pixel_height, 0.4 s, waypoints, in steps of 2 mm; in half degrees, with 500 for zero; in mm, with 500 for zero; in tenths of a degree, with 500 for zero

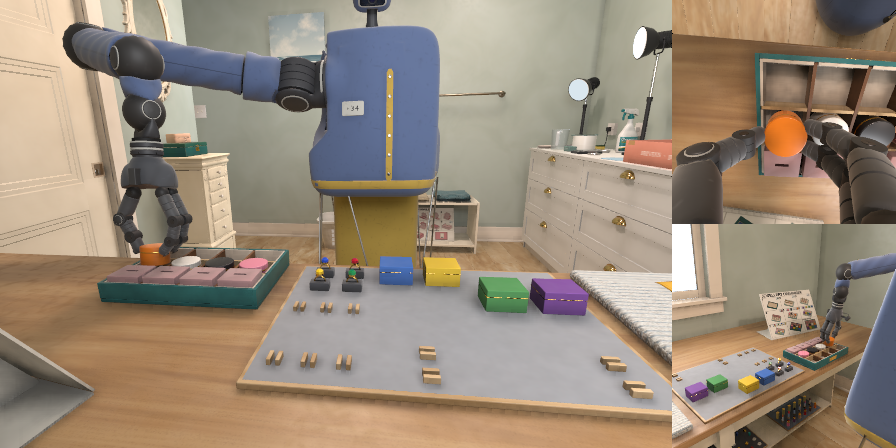R -381 222 713, -2 99 -14, 99 0 -15, 46, tips 0 -34 176, 15 34 178, -15 33 178. Base. Camera 1059, -1 26 97, 100 2 0

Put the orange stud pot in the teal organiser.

R152247415514500498486t500521493i500484496m500484495 B500500500
